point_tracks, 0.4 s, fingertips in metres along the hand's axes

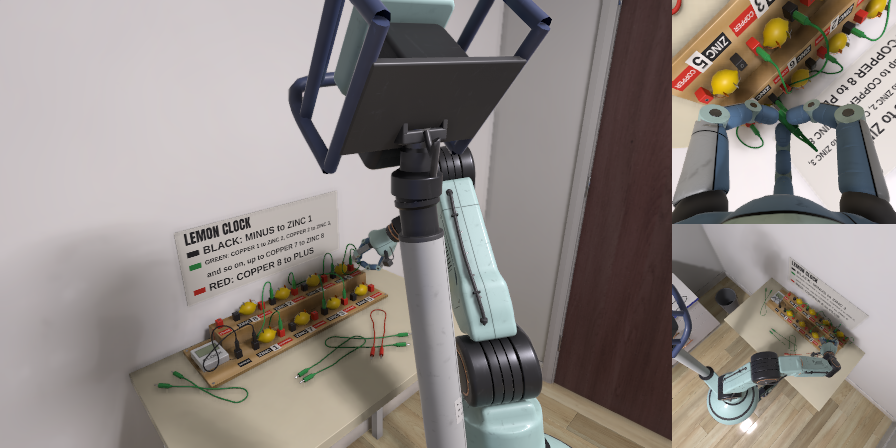R 69 118 1258, -67 57 47, -66 -75 -4, 10, tips 0 -15 132, 12 5 131, -10 5 131. Base. Camera 697, -4 -94 -34
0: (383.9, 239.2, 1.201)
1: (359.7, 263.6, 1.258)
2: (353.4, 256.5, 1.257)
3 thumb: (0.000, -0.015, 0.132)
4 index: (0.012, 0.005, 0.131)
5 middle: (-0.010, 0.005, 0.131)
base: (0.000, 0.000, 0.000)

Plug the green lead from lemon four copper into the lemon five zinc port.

0: (379.7, 263.5, 1.226)
1: (354.9, 282.9, 1.290)
2: (351.0, 278.2, 1.290)
3 thumb: (0.000, -0.008, 0.127)
4 index: (0.000, 0.000, 0.123)
5 middle: (0.001, -0.001, 0.124)
